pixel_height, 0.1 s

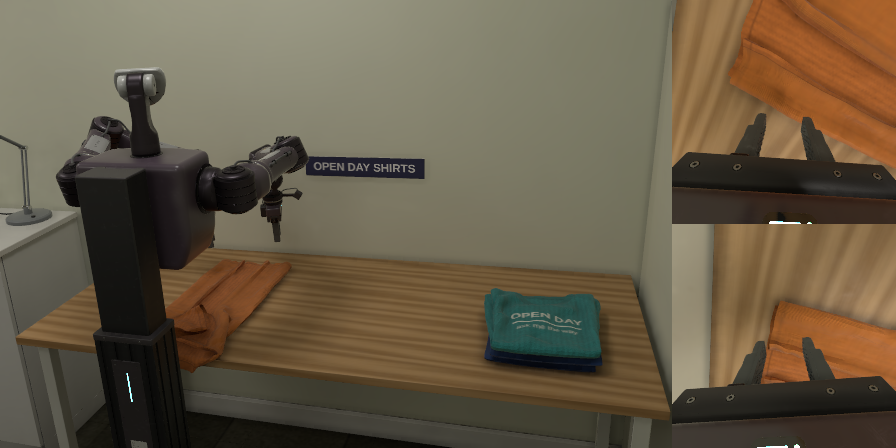R -239 806 2186, 3 100 7, 5 7 -100, 43. L -459 802 2147, 4 99 10, 9 10 -99, 42. Base. Camera 938, -2 33 94, 100 5 0

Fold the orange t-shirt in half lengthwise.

R277236124499512502501 L215238128498515503500 B500500500
